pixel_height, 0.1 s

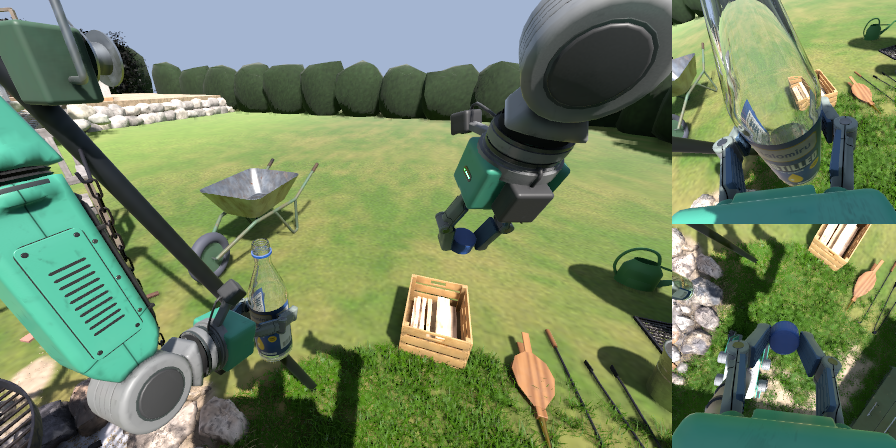R 163 177 299, 0 91 41, 100 0 1, 31. L -110 354 361, 45 30 84, 88 0 -48, 64. Base. Head 0 27. Camera 567, 0 46 89, 100 0 0

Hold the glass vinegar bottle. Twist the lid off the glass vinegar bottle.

R463238391500500500490 L273305215500500500490 B500500500
